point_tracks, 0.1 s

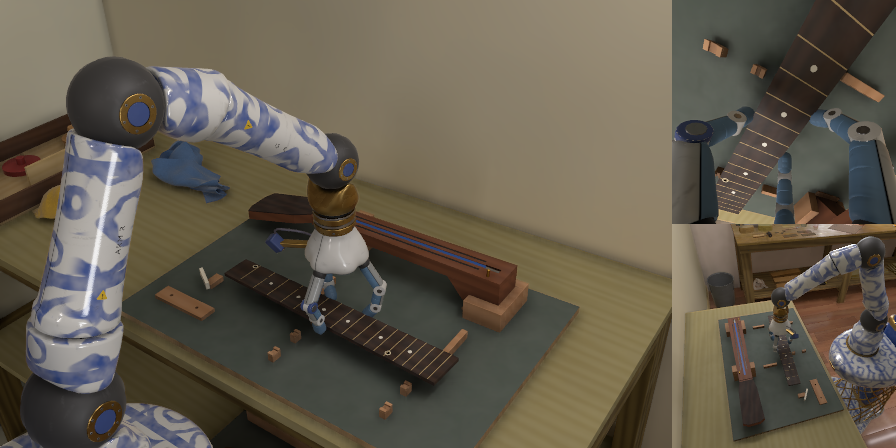R 6 128 1155, 5 85 53, 64 -44 63, 68, tips 0 -45 146, 34 21 146, -35 21 146. Base. Camera 777, -5 -85 -53
0: (335.0, 241.9, 1.091)
1: (319.8, 323.3, 1.127)
2: (357.2, 293.6, 1.183)
3: (0.000, -0.045, 0.146)
4: (0.034, 0.021, 0.146)
5: (-0.035, 0.021, 0.146)
base: (0.000, 0.000, 0.000)

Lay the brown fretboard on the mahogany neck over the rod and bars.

0: (352.7, 217.1, 1.095)
1: (340.1, 296.8, 1.134)
2: (370.1, 273.3, 1.182)
3: (0.000, -0.034, 0.144)
4: (0.029, 0.013, 0.144)
5: (-0.029, 0.012, 0.144)
